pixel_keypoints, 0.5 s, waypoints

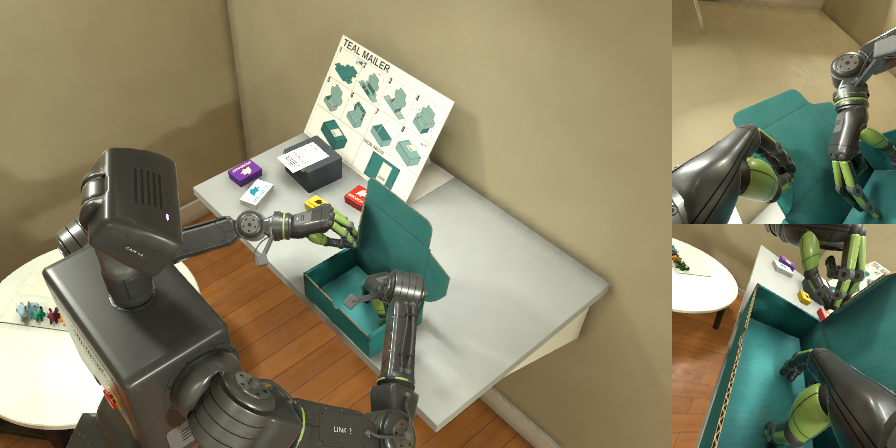R 89 194 1554, 1 71 71, -28 -68 68, 65, tips 14 7 124, 24 88 125, 6 87 125, -10 40 66, -21 39 60. L 34 41 1549, 81 43 38, -58 56 59, 0, tips 15 -40 123, 23 -50 125, 6 -49 125, -9 -41 60, -21 -40 55. Base. Camera 2047, -1 -71 -70

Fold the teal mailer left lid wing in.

R541583505544656506533616503t501503501i500499500m500501501r500500500l501500500 L463457527499511517505506516t500496500i500501500m500500499r500500500l501500499 B500500500
